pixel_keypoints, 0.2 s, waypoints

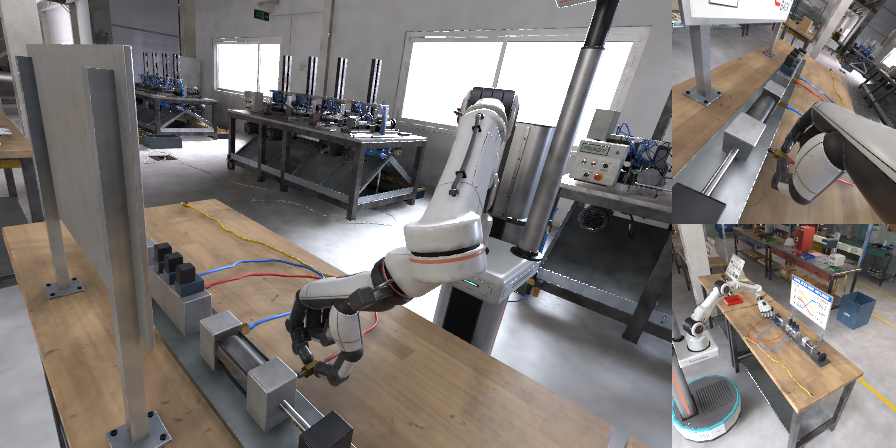R -34 225 559, -22 94 25, -68 -33 65, 1, tips 25 49 155, 26 80 156, 9 63 90, -14 61 80, -31 59 72. Base. Camera 445, 11 -93 -35

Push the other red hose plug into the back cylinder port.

R489615482476725484469715479t500504499i501496498m500500500r500500500l501500500 B500500500
